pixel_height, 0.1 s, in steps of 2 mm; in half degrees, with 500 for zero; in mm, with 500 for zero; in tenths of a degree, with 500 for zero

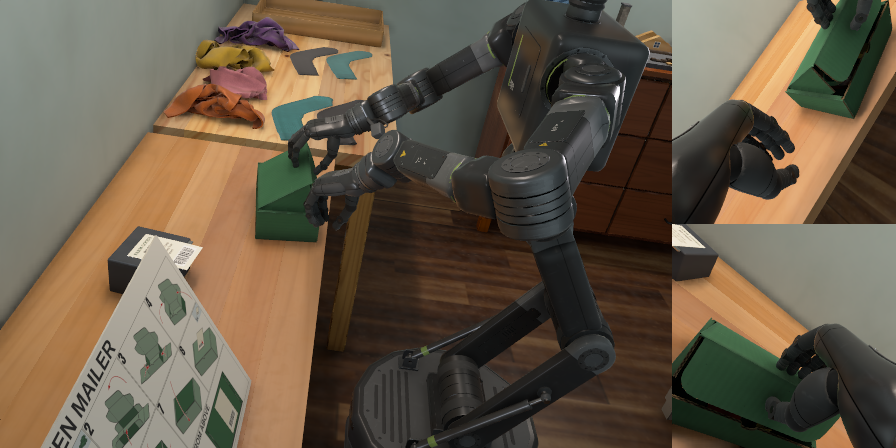R 23 649 1263, -29 96 -2, -96 -29 -2, 34, tips 15 23 124, 21 71 125, 4 73 125, -12 75 122, -27 89 109. L 77 643 1035, -6 100 4, 85 7 -53, 13, tips 15 -33 124, 21 -61 125, 4 -61 125, -12 -61 122, -27 -64 109. Base. Camera 1580, 7 53 84, 99 -13 0

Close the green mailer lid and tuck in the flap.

R306165464500500502485t501504499i500499500m500497499r500500500l499501499 L330219468500500500499t501500500i499500500r500500500l500500500
